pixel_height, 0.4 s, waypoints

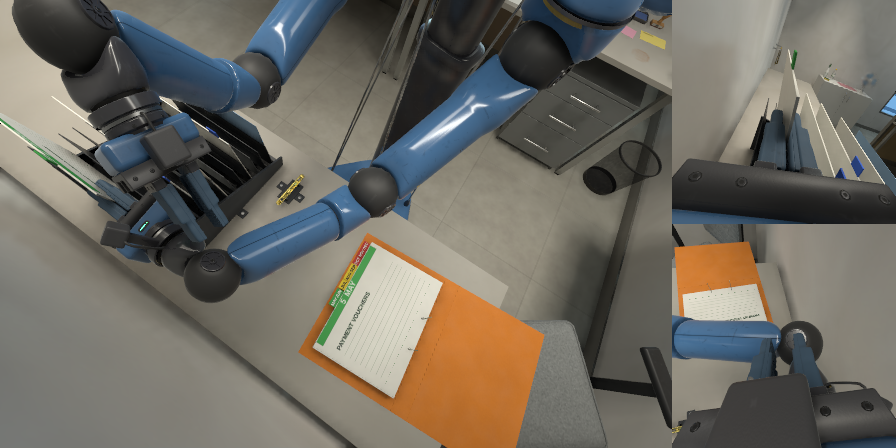R -123 362 139, 47 64 -61, -61 -26 -74, 22. L -309 446 217, -82 5 57, 55 -17 82, 6. Base. Camera 760, 10 92 37, 99 -11 0

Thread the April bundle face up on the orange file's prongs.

R205223399500500500500 L183249314500500501494 B500500500
